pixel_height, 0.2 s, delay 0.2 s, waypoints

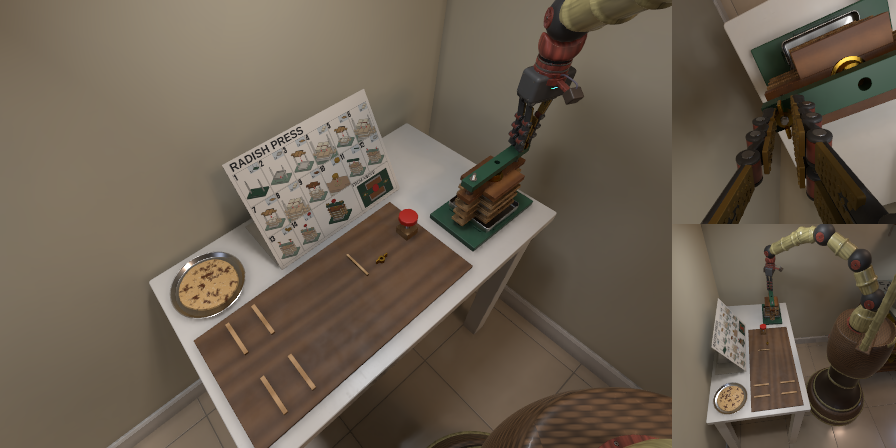R 398 597 707, 0 100 1, -96 0 -30, 14. Camera 801, -6 78 62, 100 8 0

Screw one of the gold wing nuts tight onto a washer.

R522138204500512500496
